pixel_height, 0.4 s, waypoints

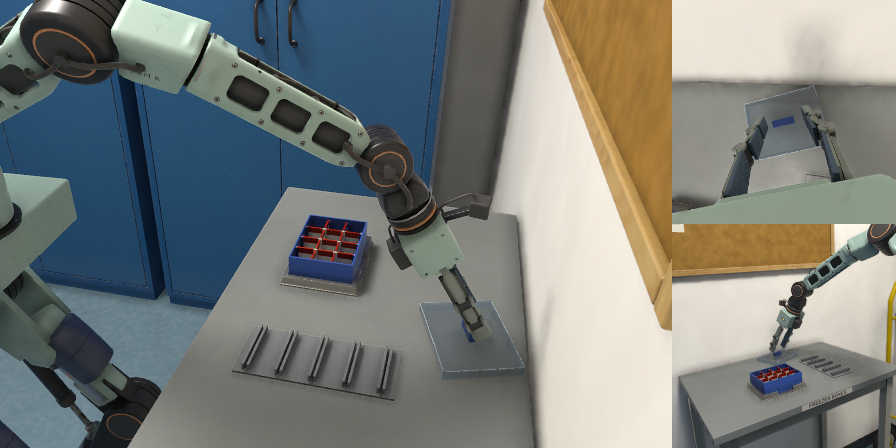R 204 545 668, 51 86 5, 10 0 -100, 61. Base. Camera 608, 1 52 85, 100 -2 0

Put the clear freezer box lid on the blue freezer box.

R468316047500500501500 B500500500
